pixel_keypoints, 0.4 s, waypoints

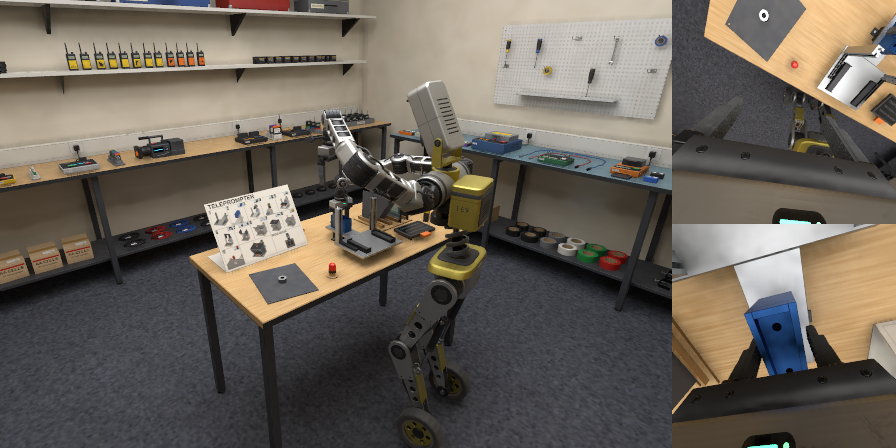R 24 -7 2020, 0 92 40, -76 26 -59, 60. L -13 -167 1497, 1 92 40, 57 -33 76, 110. Base. Camera 874, -1 -92 -39

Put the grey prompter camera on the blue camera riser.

R506445492512477492499482493 L495380500 B500500500
